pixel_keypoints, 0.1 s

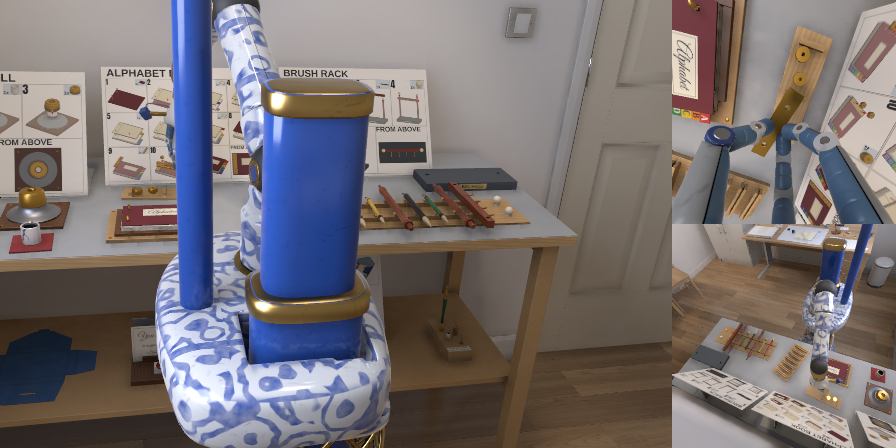R -372 -150 1691, -18 89 41, 6 -41 91, 6, tips 0 -21 146, 5 3 147, -6 3 146. Base. Camera 1476, 6 -91 -41

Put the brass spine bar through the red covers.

R341330479336405481339402478t500509496i486493492m512494492 B500500500
